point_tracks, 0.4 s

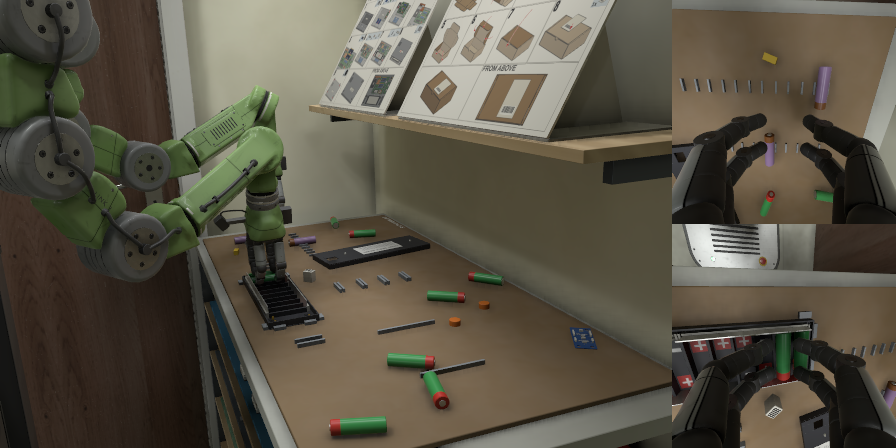R -135 94 1196, -1 88 48, -33 -45 83, 21, tips 18 -18 146, 18 18 146, -18 18 146, -18 -18 146. L -157 -21 1445, 5 97 25, -32 -22 92, 40, tips 18 28 147, 18 -27 147, -18 -27 147, -18 28 147. Base. Camera 1279, -5 -97 -25
0: (262.6, 216.9, 1.138)
1: (268.0, 276.9, 1.179)
2: (263.2, 266.1, 1.212)
3: (0.018, -0.018, 0.146)
4: (0.018, 0.018, 0.146)
5: (-0.018, 0.018, 0.146)
6: (-0.018, -0.018, 0.146)
10: (264.1, 163.4, 1.414)
11: (265.7, 211.3, 1.472)
12: (271.2, 216.7, 1.417)
13: (0.018, 0.028, 0.147)
14: (0.018, -0.027, 0.147)
15: (-0.018, -0.027, 0.147)
16: (-0.018, 0.028, 0.147)
base: (0.000, 0.000, 0.000)

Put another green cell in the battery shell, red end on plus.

0: (262.4, 216.0, 1.138)
1: (268.2, 276.7, 1.176)
2: (262.7, 264.6, 1.214)
3: (0.018, -0.019, 0.146)
4: (0.018, 0.023, 0.147)
5: (-0.018, 0.020, 0.146)
6: (-0.018, -0.019, 0.146)
10: (264.1, 163.4, 1.414)
11: (265.6, 211.3, 1.473)
12: (271.2, 216.7, 1.417)
14: (0.018, -0.028, 0.147)
15: (-0.018, -0.028, 0.147)
